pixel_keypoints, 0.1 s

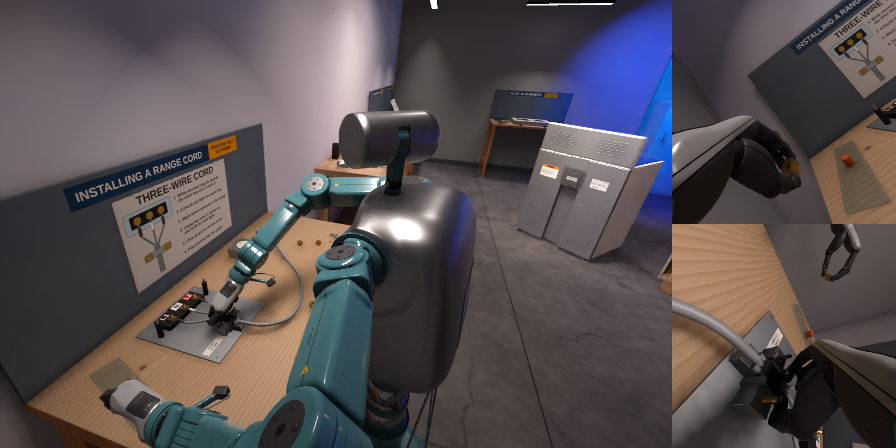R -351 285 964, -39 74 55, -43 38 -82, 9, tips 15 30 106, 18 63 107, 6 44 65. L -393 347 601, -59 54 60, 73 68 11, 16, tips 14 -30 125, 24 -61 126, 6 -60 125. Base. Camera 723, 4 -89 -45

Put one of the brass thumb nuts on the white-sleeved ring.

R391601501388633505378644497t502494501i498507500m500499508 L306752500296779498287768501t503484496i498513496m501503498 B500500500
